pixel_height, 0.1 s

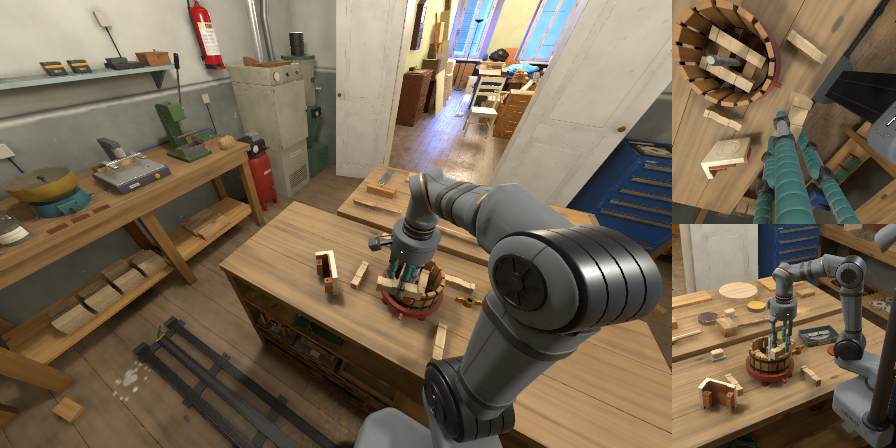R 175 526 357, 0 100 1, 71 1 -71, 38. Base. Camera 761, 0 66 75, 100 0 0

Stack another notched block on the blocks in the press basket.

R409269240500511500464
